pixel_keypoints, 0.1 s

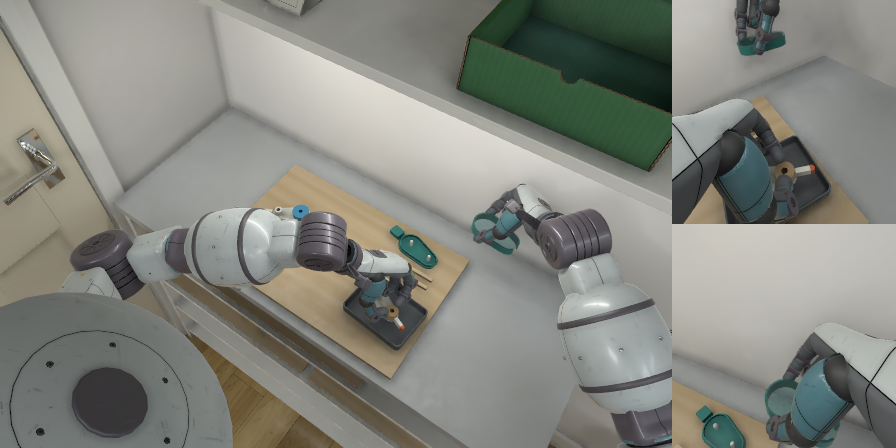R 306 -1 1056, -46 32 83, 47 -70 53, 32, tips 21 22 153, 22 93 154, 9 56 78. L 110 172 1047, 14 83 53, -77 43 -47, 9, tips 24 -36 134, 26 -76 136, 9 -56 79. Base. Camera 1008, 0 -59 -81

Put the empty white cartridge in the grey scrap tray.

R695467500647507504653488496t502531493i505469492m500500500 L548556500550629503558622498t502484493i503515492m500500500 B500500500
